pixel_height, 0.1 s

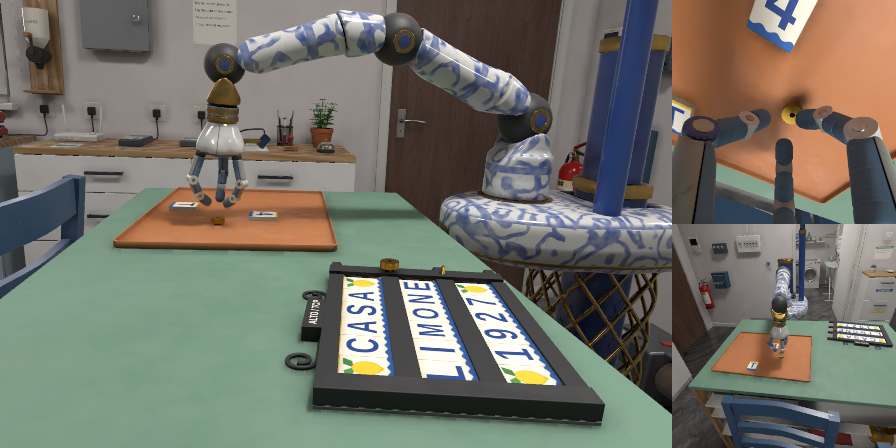R -220 206 990, -7 100 4, 6 5 -100, 27, tips 0 -23 144, 19 11 143, -18 11 144. Base. Camera 259, 1 24 97, 100 -4 0

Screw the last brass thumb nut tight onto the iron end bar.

R217201049497475492511t500494502i506503503m493504503
